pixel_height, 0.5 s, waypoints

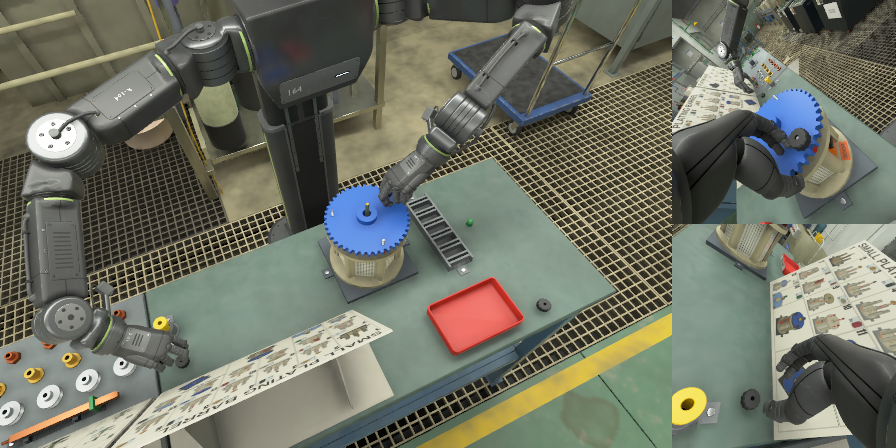R -362 743 224, 0 100 0, 99 0 -11, 36, tips 13 15 104, 20 64 105, 5 63 105, -8 34 56, -18 33 50. L 94 642 507, -1 100 -1, 92 1 40, 34, tips 13 -16 105, 20 -63 105, 5 -62 105, -8 -34 55, -18 -33 50. Base. Camera 824, -5 82 57, 100 6 0

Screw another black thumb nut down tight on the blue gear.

R168351082500500500501t500500500i500500500m500500500r500500499l500500499 L387181182500500500499t500500500i500500500m500500500r500500499l500500499 B500500500
